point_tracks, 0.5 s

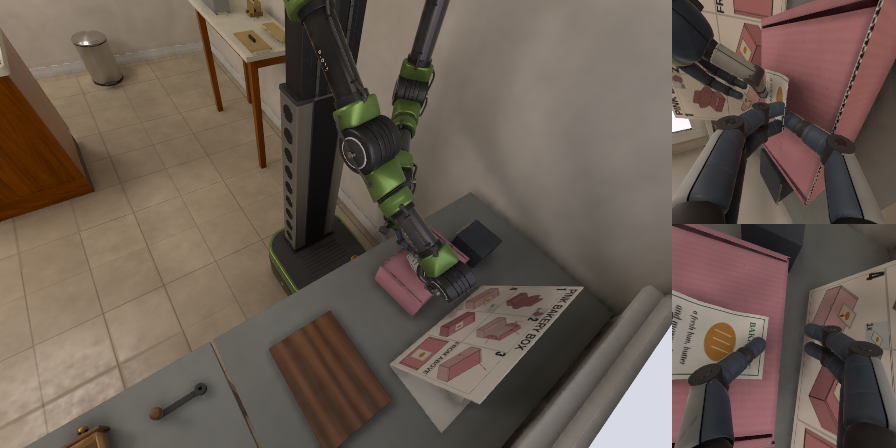R 316 159 898, 52 26 82, 76 31 -58, 42, tips 0 -29 145, 12 30 147, -12 30 146. L 241 82 939, 47 87 15, -47 11 87, 0, tips 0 6 144, 12 -6 146, -12 -6 146. Base. Camera 887, 11 -59 -80
0: (433.3, 272.7, 0.800)
1: (434.0, 273.7, 0.916)
2: (454.4, 282.4, 0.880)
3: (0.000, -0.029, 0.145)
4: (0.012, 0.030, 0.147)
5: (-0.012, 0.030, 0.146)
10: (396.7, 215.7, 0.922)
11: (412.0, 250.3, 0.948)
12: (416.6, 250.1, 0.931)
13: (0.000, 0.006, 0.144)
14: (0.012, -0.006, 0.146)
15: (-0.012, -0.006, 0.146)
base: (0.000, 0.000, 0.000)

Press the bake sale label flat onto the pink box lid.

0: (432.1, 273.4, 0.806)
1: (431.9, 274.1, 0.923)
2: (454.8, 283.8, 0.883)
3: (0.000, -0.037, 0.147)
4: (0.012, 0.029, 0.147)
10: (406.4, 217.4, 0.892)
11: (410.0, 250.4, 0.955)
12: (419.4, 253.1, 0.927)
13: (0.000, 0.019, 0.145)
14: (0.012, -0.017, 0.147)
15: (-0.012, -0.016, 0.146)
